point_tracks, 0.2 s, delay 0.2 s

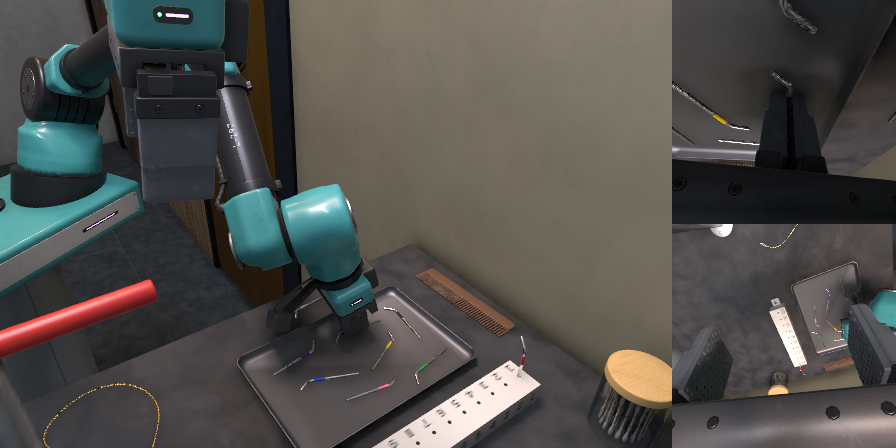R -110 -51 326, -13 87 48, -41 -49 77, 94. L 25 142 734, 23 76 61, -43 -48 76, 2. Camera 530, 0 -85 -53
0: (156.0, -68.4, 0.268)
1: (179.4, 182.0, 0.282)
2: (152.8, 116.0, 0.370)
10: (333.2, 261.9, 0.661)
11: (348.8, 315.9, 0.742)
12: (355.9, 325.7, 0.725)

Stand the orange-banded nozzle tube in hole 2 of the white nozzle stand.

0: (156.2, -68.2, 0.269)
1: (179.4, 181.9, 0.282)
2: (153.2, 116.1, 0.370)
10: (335.2, 256.9, 0.656)
11: (350.9, 312.1, 0.737)
12: (357.4, 320.9, 0.721)
